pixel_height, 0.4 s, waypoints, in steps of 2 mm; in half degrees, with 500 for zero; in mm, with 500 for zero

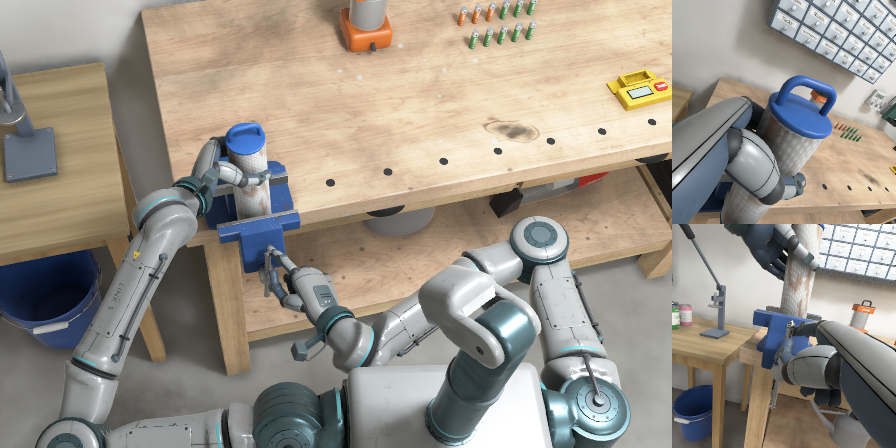R -36 1178 593, -60 75 28, -10 -42 90, 0, tips 33 78 94, 27 122 109, 6 29 74, -8 26 69, -19 29 64. L -71 1021 760, 83 43 36, 40 0 -92, 46, tips 15 -15 122, 21 -77 123, 4 -74 123, -12 -78 119, -28 -77 107. Camera 2124, 5 85 53, 100 -6 0

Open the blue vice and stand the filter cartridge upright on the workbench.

R278291473500500499500t500500500i507496501m500500500r500500500l501500500 L257156554500500500485t497484497i500504500m500507498r501504499l501503500
